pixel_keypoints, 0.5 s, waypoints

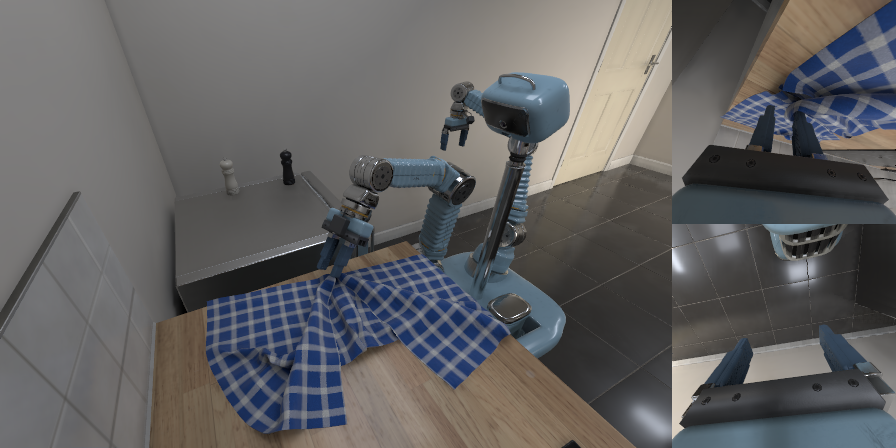R 522 -352 1359, 4 83 55, -91 26 -33, 94. L -14 96 665, -40 92 7, 76 37 -53, 27. Camera 1405, -4 -83 -55

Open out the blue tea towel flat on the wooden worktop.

R620340500 L512475488500560483480542494
